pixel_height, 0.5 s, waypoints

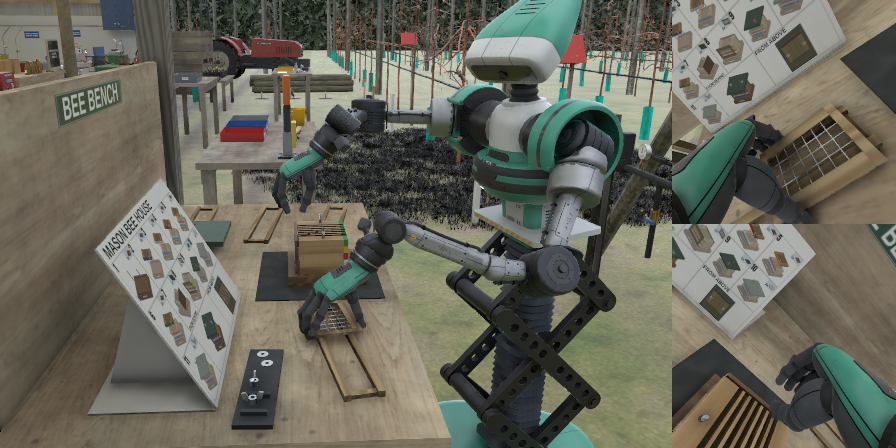R -92 383 1330, -4 100 7, -98 -3 -18, 21, tips 15 29 125, 21 65 126, 4 65 125, -12 65 121, -28 67 109. L -5 535 1039, 0 100 0, 97 0 23, 92, tips 15 11 123, 21 -98 126, 4 -96 126, -13 -97 121, -27 -95 107. Base. Camera 547, 0 30 95, 100 0 0

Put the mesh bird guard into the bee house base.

R299192198498505500509t500495500i500505500m500505500r500505500l500505500 L331318026500500501484t500484504i500509501m500504499r500503501l500499500 B500500500
